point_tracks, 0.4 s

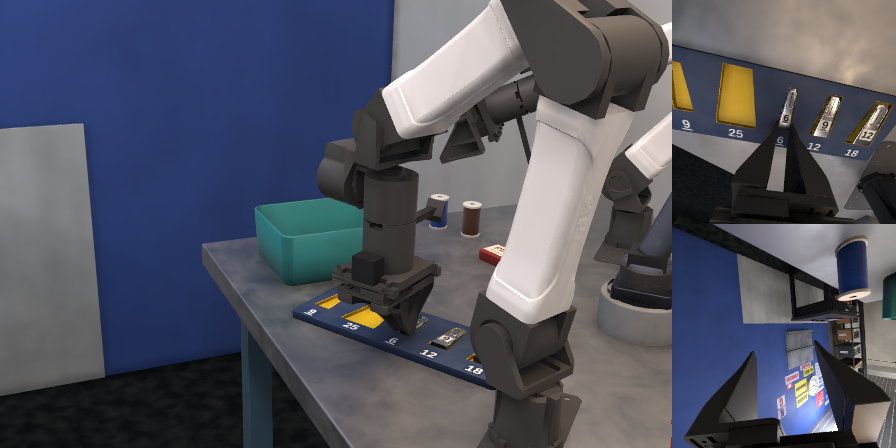R 195 -124 1378, -85 28 45, -32 41 -86, 75. L 81 117 960, -2 94 35, 80 22 -55, 15. Camera 453, 2 -94 -34
0: (518.4, 125.7, 1.324)
1: (456.2, 140.5, 1.419)
2: (444.9, 159.0, 1.337)
10: (409.4, 226.8, 0.918)
11: (416.9, 327.1, 0.950)
12: (391.7, 318.5, 0.970)

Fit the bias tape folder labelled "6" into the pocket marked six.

0: (518.4, 125.7, 1.324)
1: (456.1, 140.4, 1.419)
2: (444.9, 159.0, 1.337)
10: (408.4, 226.4, 0.918)
11: (419.3, 327.8, 0.948)
12: (386.9, 316.6, 0.973)
